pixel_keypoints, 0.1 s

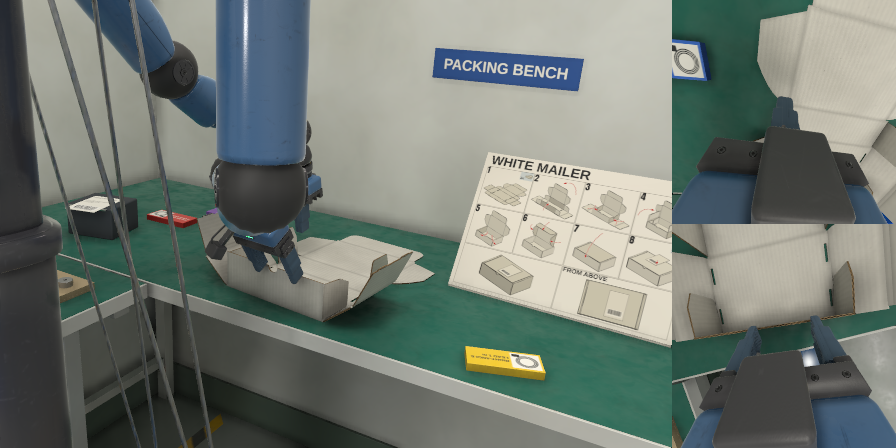R -106 80 1099, 23 70 67, 83 22 -52, 72. L -77 3 1379, 6 89 46, 83 22 -52, 0. Base. Camera 502, 6 -95 -31

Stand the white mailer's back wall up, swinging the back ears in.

R421499503423560501460578504 L459441501468515500459511502 B500500500
